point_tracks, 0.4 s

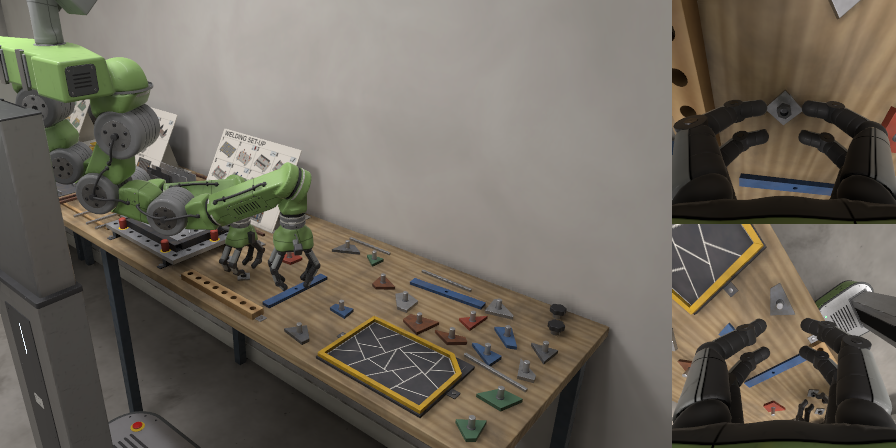R -102 137 1444, -1 91 41, -97 9 -22, 37, tips 19 -27 147, 18 27 147, -18 26 146, -18 -26 146. L -273 137 1756, 0 91 41, 58 -33 75, 34, tips 19 25 131, 18 -25 130, -18 -24 130, -18 25 130. Base. Camera 873, 0 -91 -41
0: (292.0, 234.7, 1.394)
1: (304.7, 278.1, 1.450)
2: (281.4, 280.7, 1.437)
3: (0.019, -0.027, 0.147)
4: (0.018, 0.027, 0.147)
5: (-0.018, 0.026, 0.146)
6: (-0.018, -0.026, 0.146)
10: (240.0, 232.5, 1.706)
11: (248.8, 265.8, 1.776)
12: (236.2, 272.9, 1.735)
13: (0.019, 0.025, 0.131)
14: (0.018, -0.025, 0.130)
15: (-0.018, -0.024, 0.130)
16: (-0.018, 0.025, 0.130)
base: (0.000, 0.000, 0.000)

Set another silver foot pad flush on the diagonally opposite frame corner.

0: (292.1, 234.8, 1.394)
1: (304.7, 278.1, 1.450)
2: (281.5, 280.7, 1.437)
3: (0.019, -0.026, 0.146)
4: (0.018, 0.026, 0.146)
6: (-0.018, -0.025, 0.146)
10: (240.7, 240.8, 1.718)
11: (249.6, 273.5, 1.787)
12: (236.6, 280.7, 1.747)
15: (-0.018, -0.025, 0.130)
16: (-0.018, 0.025, 0.131)
